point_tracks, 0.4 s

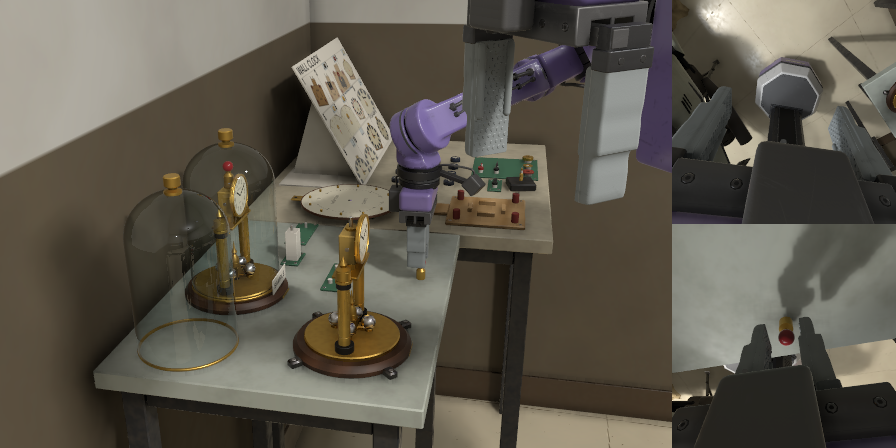R 133 50 1234, 2 93 38, 23 -37 90, 29. L 124 -42 464, 2 93 37, -44 -33 84, 94. Base. Camera 551, -2 -93 -37
0: (418.2, 184.1, 1.189)
1: (414.9, 260.4, 1.212)
2: (418.8, 248.1, 1.256)
10: (555.3, -54.7, 0.420)
11: (481.4, 133.3, 0.512)
12: (606.8, 180.8, 0.417)
base: (0.000, 0.000, 0.000)

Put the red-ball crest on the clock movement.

0: (417.8, 198.1, 1.198)
1: (414.5, 273.5, 1.221)
2: (418.5, 260.8, 1.265)
10: (555.1, -54.6, 0.420)
11: (481.3, 133.4, 0.512)
12: (606.6, 180.9, 0.417)
